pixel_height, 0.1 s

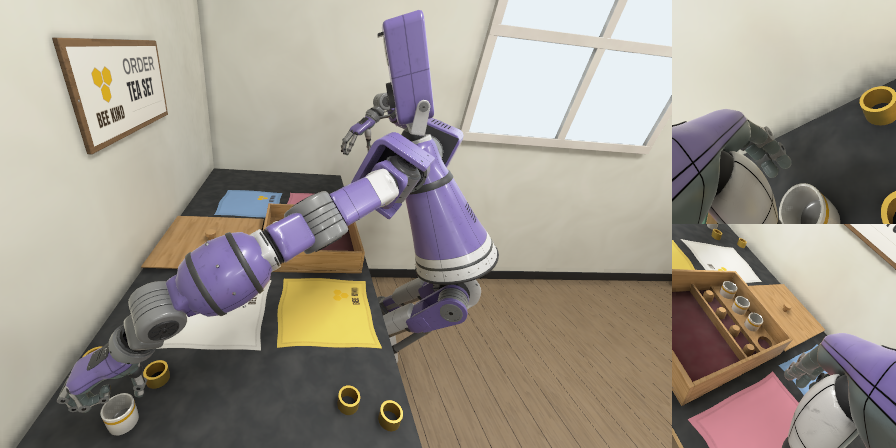R 129 366 1291, 0 100 0, -86 0 -51, 96, tips 15 -12 123, 21 106 124, 4 106 125, -13 107 122. L -339 565 328, 0 100 0, 95 0 30, 63, tips 15 -8 125, 24 -86 125, 6 -86 125, -10 -40 66. Base. Camera 648, 5 49 87, 100 -10 0

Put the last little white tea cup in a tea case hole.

R357150283t500500500i500500500m500500500r500500500 L113399072500500500502t500501500i500500500m500499500r500500500 B500500500
